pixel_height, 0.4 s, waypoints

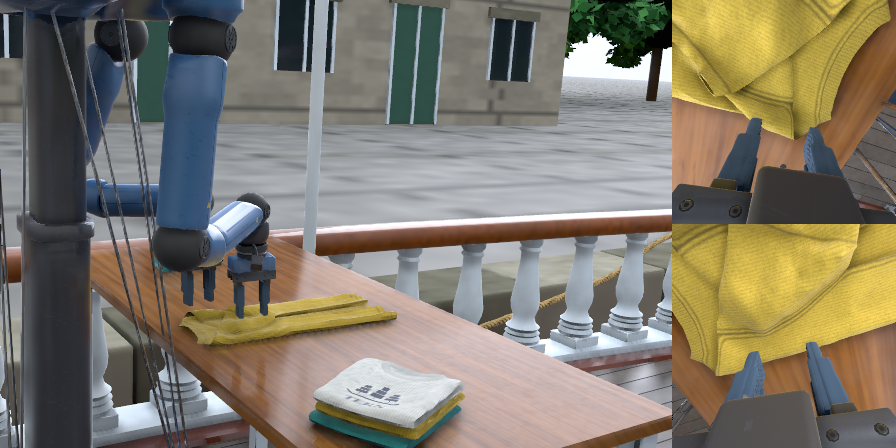R -153 547 1727, 4 100 3, 92 -4 40, 44. L -283 551 1816, 3 100 2, -75 4 -66, 44. Base. Camera 612, 1 20 98, 100 -6 0

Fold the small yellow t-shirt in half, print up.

R224319053500484499494 L196299053501516499494 B500500500
